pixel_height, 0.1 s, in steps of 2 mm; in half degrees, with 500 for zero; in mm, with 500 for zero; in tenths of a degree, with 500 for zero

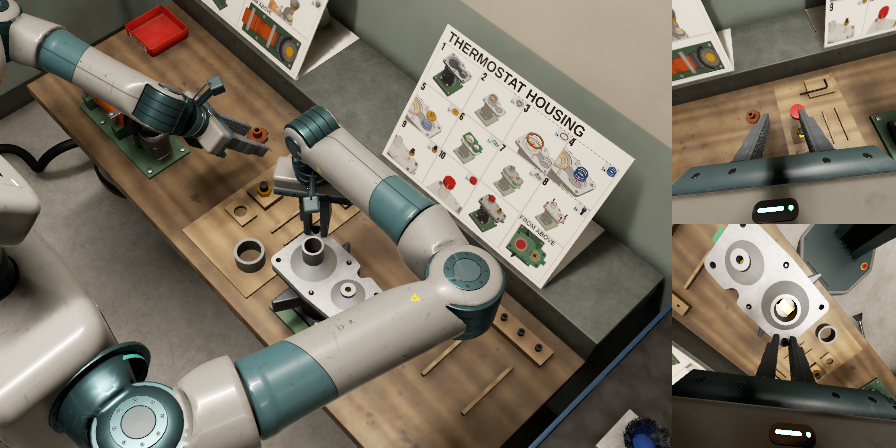R -33 1204 757, 0 100 0, -98 0 18, 18. L -163 1244 987, 52 78 36, 58 -1 -81, 54. Base. Camera 2234, 0 84 54, 100 0 0

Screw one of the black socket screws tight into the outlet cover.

R316226515500439500500 L251139495500500500500 B500500500
